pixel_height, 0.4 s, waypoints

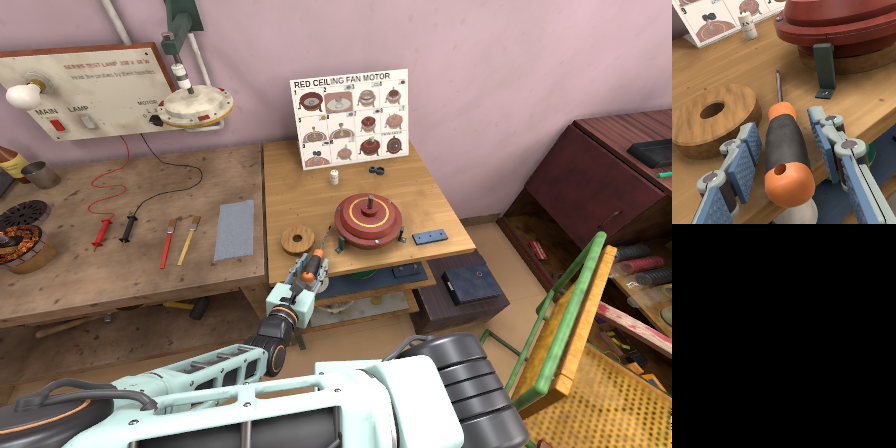R -61 646 377, 27 34 90, 96 0 -29, 47. Base. Camera 669, 0 78 62, 100 0 0

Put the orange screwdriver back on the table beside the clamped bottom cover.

R313262033453500514500 B500500500
